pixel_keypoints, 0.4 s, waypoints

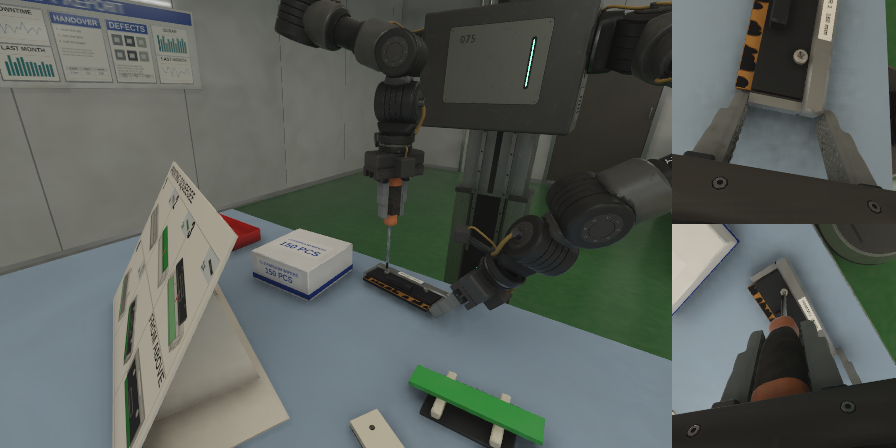R 112 -27 697, -1 93 36, 89 -16 42, 29. L 210 151 648, -42 57 70, 73 -24 64, 58. Base. Camera 392, 0 -93 -36

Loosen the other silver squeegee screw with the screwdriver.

R558396505549485514557483497 L656573501618607496599627505 B500500500
